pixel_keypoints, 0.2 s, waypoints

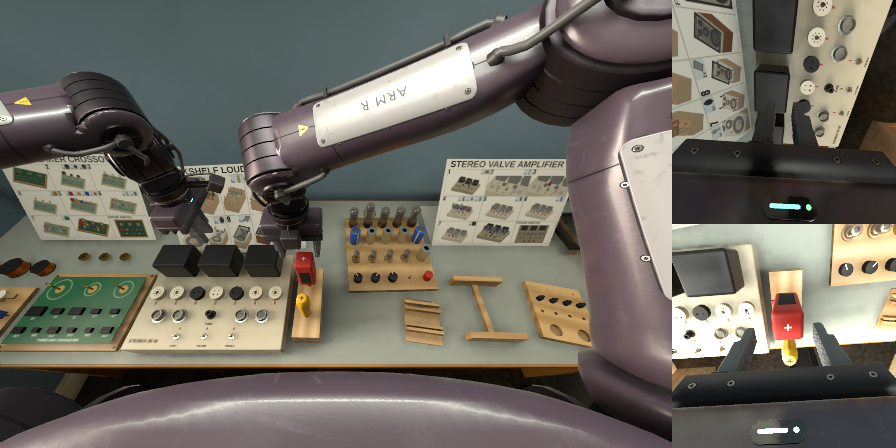R -81 61 500, 0 62 79, 100 -1 1, 66. L -300 22 511, 0 62 79, 0 79 -62, 18. Base. Head 0 52. Camera 1508, 0 -61 -79

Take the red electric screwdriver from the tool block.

R455487497444539498482538498 L338457498365523499371503499 B500500500 E499500
